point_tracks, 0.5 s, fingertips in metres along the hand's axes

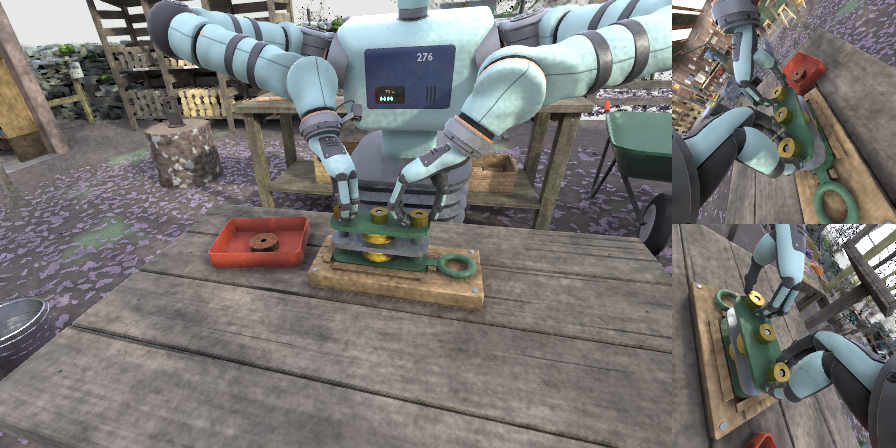R 11 -25 550, 5 86 51, 31 47 -82, 28, tips 12 20 105, 18 60 105, 4 61 105. L 126 -12 515, 8 86 50, 100 -8 -4, 28, tips 13 -20 105, 18 -61 106, 4 -61 105. Base. Camera 377, -7 -86 -50
0: (338.8, 133.1, 0.489)
1: (337.2, 201.0, 0.570)
2: (346.9, 213.9, 0.531)
3 thumb: (0.012, 0.020, 0.105)
4 index: (0.018, 0.060, 0.105)
5 middle: (0.004, 0.061, 0.105)
10: (422.4, 135.9, 0.455)
11: (434.8, 213.6, 0.514)
12: (402.8, 216.0, 0.516)
13 thumb: (0.013, -0.020, 0.105)
14 index: (0.018, -0.061, 0.106)
15 middle: (0.004, -0.061, 0.105)
base: (0.000, 0.000, 0.000)

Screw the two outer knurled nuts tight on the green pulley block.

0: (337.0, 132.8, 0.488)
1: (327.0, 205.8, 0.556)
2: (355.5, 208.6, 0.542)
3 thumb: (0.013, 0.021, 0.105)
4 index: (0.017, 0.060, 0.105)
10: (422.6, 135.7, 0.454)
11: (423.3, 207.8, 0.532)
12: (411.6, 221.8, 0.498)
13 thumb: (0.013, -0.021, 0.105)
14 index: (0.018, -0.060, 0.105)
15 middle: (0.004, -0.060, 0.105)
